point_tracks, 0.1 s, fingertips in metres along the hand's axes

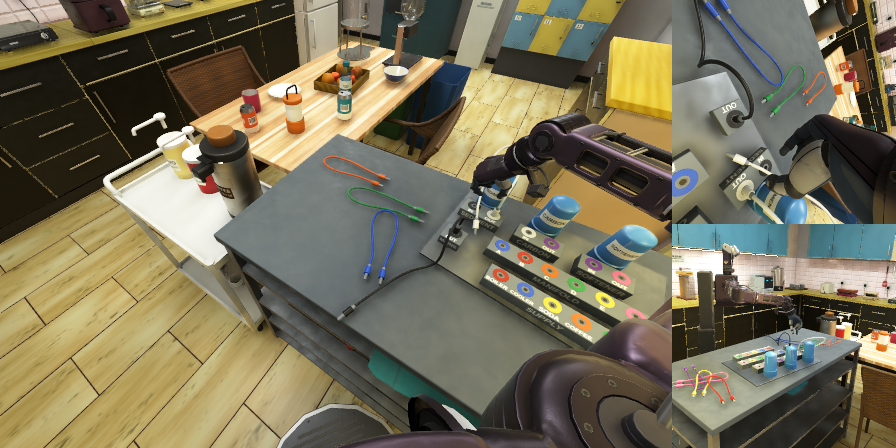R 356 -70 621, 44 46 77, -78 -22 58, 16, tips 12 19 104, 13 60 105, 6 36 62, -8 34 55, -18 33 50. Base. Head -20 50. Camera 578, 0 -64 -76
0: (488.6, 159.4, 0.529)
1: (497.6, 194.0, 0.610)
2: (480.2, 191.5, 0.631)
3 thumb: (0.012, 0.019, 0.104)
4 index: (0.013, 0.060, 0.105)
5 middle: (0.006, 0.036, 0.062)
6 ring: (-0.008, 0.034, 0.055)
7 little: (-0.018, 0.033, 0.050)
base: (0.000, 0.000, 0.000)
head: (-0.345, 0.870)

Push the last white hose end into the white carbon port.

0: (481.0, 161.3, 0.567)
1: (492.5, 198.4, 0.639)
2: (475.6, 197.1, 0.661)
4 index: (0.012, 0.060, 0.105)
5 middle: (0.005, 0.036, 0.062)
7 little: (-0.017, 0.033, 0.050)
